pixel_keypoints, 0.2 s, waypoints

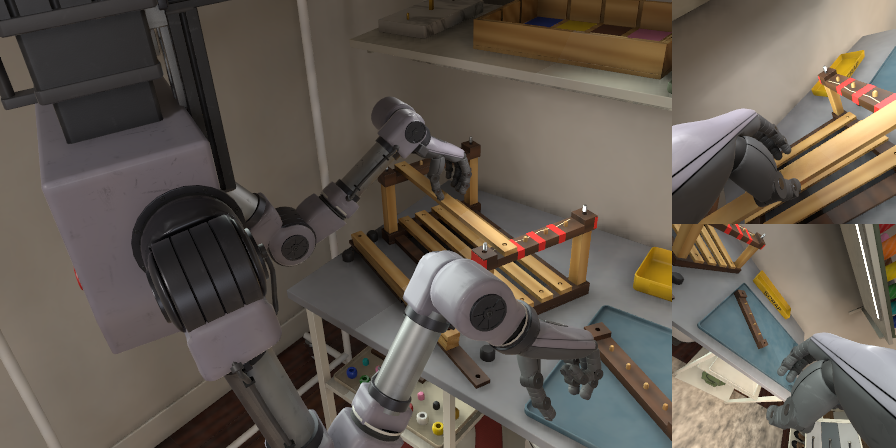R 293 224 807, 31 92 23, 82 -38 43, 42, tips 15 18 124, 23 75 126, 5 75 126, -11 40 66, -27 38 59. L 248 -70 1356, 17 86 48, -90 33 -27, 35, tips 15 -22 124, 23 -71 126, 5 -72 125, -13 -72 122, -33 -73 110. Base. Camera 924, -11 -84 -54

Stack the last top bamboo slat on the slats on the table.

R703634500t500500500i500500500r500500500l500500500 L608378502600460502624447503t500500500i500500500m500500500r500500500l500500500 B500500500
